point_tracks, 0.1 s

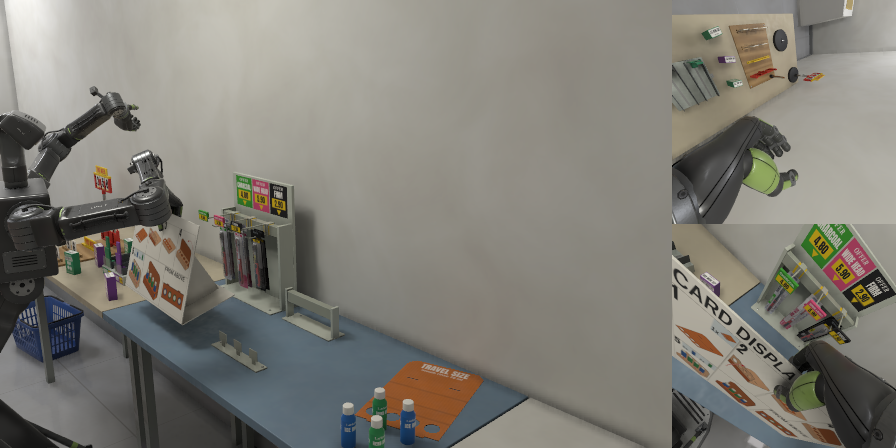R -548 10 2057, -15 99 6, 69 6 72, 0, tips 15 39 124, 20 52 124, 4 52 124, -12 50 122, -28 51 109. L -774 -425 2470, 32 -38 87, 47 -73 -49, 28, tips 15 -25 124, 21 -68 125, 4 -68 125, -13 -69 121, -27 -70 110. Base. Camera 863, -1 -97 -26
0: (168.0, 188.8, 2.050)
1: (160.2, 226.0, 2.049)
2: (165.7, 226.3, 2.064)
3: (0.015, 0.039, 0.124)
4: (0.020, 0.052, 0.124)
5: (0.004, 0.052, 0.124)
6: (-0.012, 0.050, 0.122)
7: (-0.028, 0.051, 0.109)
10: (113.4, 119.7, 2.366)
11: (134.7, 106.8, 2.458)
12: (130.7, 117.1, 2.482)
13: (0.015, -0.025, 0.124)
14: (0.021, -0.068, 0.125)
15: (0.004, -0.068, 0.125)
16: (-0.013, -0.069, 0.121)
17: (-0.027, -0.070, 0.110)
base: (0.000, 0.000, 0.000)

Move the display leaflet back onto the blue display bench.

0: (165.7, 198.1, 2.072)
1: (158.1, 234.9, 2.072)
2: (163.5, 235.2, 2.087)
3: (0.015, 0.055, 0.117)
4: (0.020, 0.040, 0.119)
5: (0.004, 0.049, 0.123)
6: (-0.012, 0.047, 0.121)
7: (-0.027, 0.050, 0.109)
10: (113.4, 119.6, 2.365)
11: (134.7, 106.8, 2.457)
12: (130.7, 117.0, 2.481)
14: (0.021, -0.069, 0.125)
17: (-0.027, -0.071, 0.110)
